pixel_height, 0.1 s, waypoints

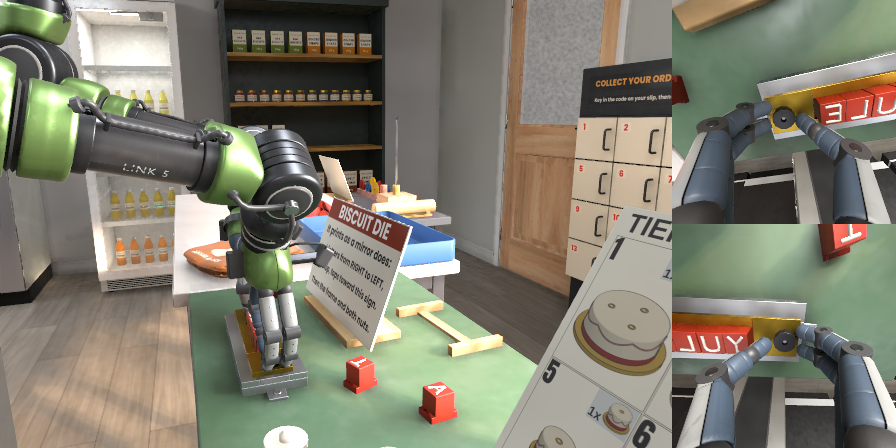R -87 283 574, 1 100 -1, 43 -1 -90, 27, tips 0 -22 145, 12 22 146, -12 21 146. L -139 283 744, -1 100 1, -1 1 -100, 25, tips 0 21 145, 12 -21 147, -12 -21 146. Base. Camera 328, 0 21 98, 100 2 0

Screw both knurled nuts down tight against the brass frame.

R269348046501427501501t500501500i500500500m500499500 L250301044500427500500t500500500i500500500m500501500 B500500500
